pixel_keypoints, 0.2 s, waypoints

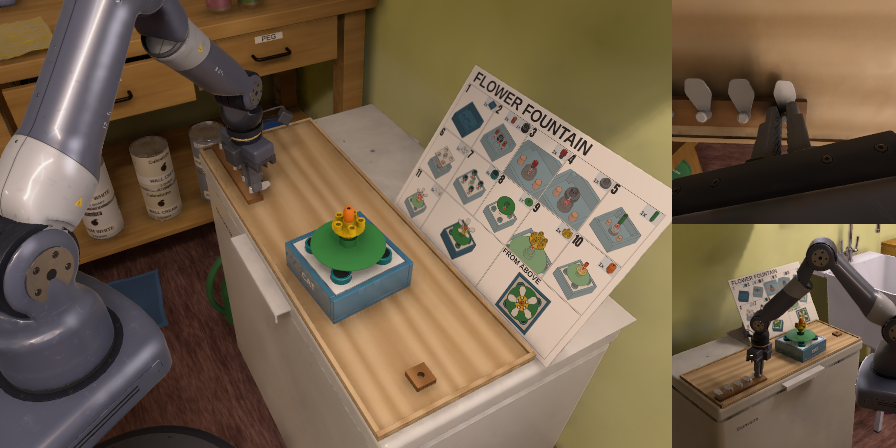R -169 -83 1153, 2 70 71, 71 49 -50, 9. Base. Camera 746, 0 -75 -67

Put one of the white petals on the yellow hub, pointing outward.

R410368500414435499421442501 B500500500
